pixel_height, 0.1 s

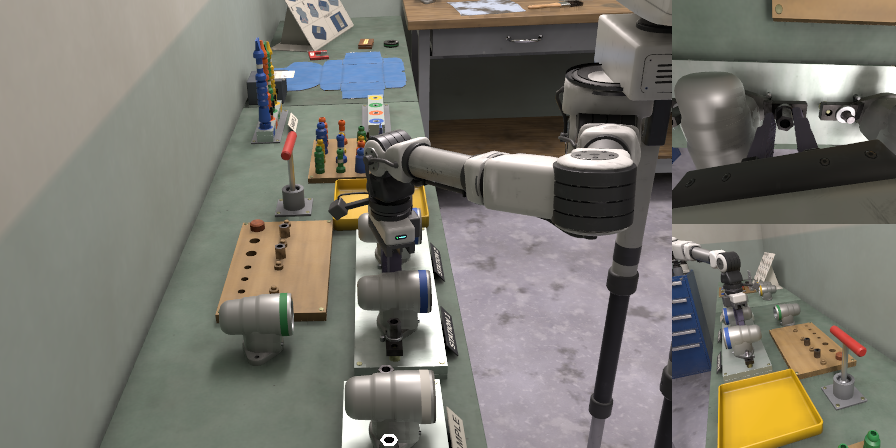R 60 672 1081, -1 100 1, -22 -1 97, 24. Base. Camera 746, -2 46 89, 100 5 0

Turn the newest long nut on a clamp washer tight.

R390276075500497500476 B500500500
